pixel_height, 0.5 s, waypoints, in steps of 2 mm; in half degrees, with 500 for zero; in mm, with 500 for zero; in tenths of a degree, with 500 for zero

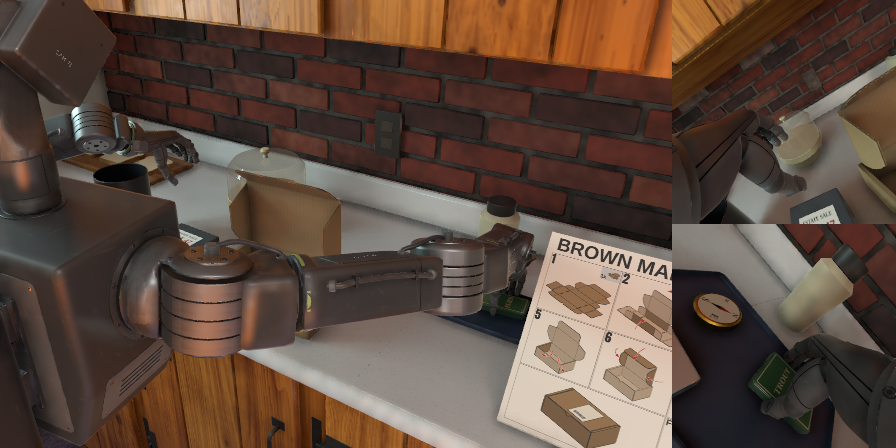R 317 672 971, 0 100 0, 37 0 93, 49, tips 14 8 105, 17 70 105, 3 69 105, -11 68 102, -23 65 92. L -305 444 1100, 36 91 22, -44 37 -82, 54, tips 12 -6 105, 18 -72 106, 3 -73 106, -10 -73 102, -23 -75 91. Base. Camera 1589, 0 46 89, 100 0 0

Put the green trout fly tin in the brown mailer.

R500272491500500500485t499531493i501483498m501490498r501496499l500499500 L183168573t500500500i500500500m500500500r500500500l500500500 B500500500
